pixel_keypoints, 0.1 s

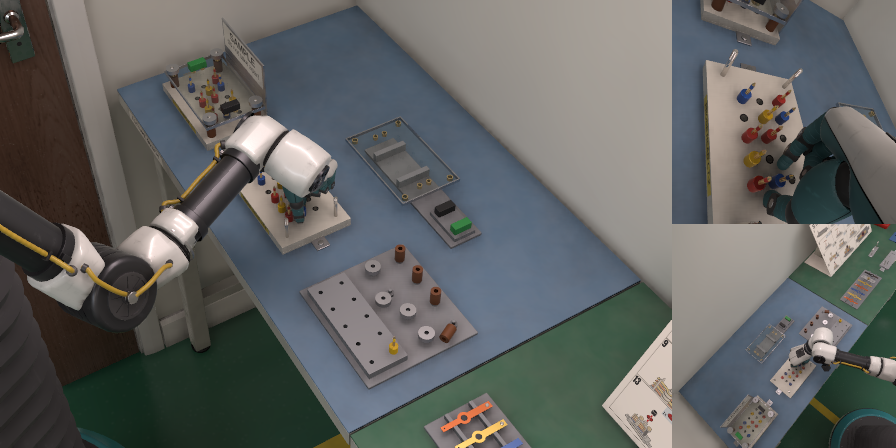R -56 -27 1534, 0 68 74, 8 -73 67, 11, tips 15 28 124, 15 66 125, 6 43 68, -10 40 60, -22 40 54. Base. Camera 1145, -1 -68 -74

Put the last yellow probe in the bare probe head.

R462383494463475496465457494t500500500i500499500m500500502r500500502l501500504 B500500500
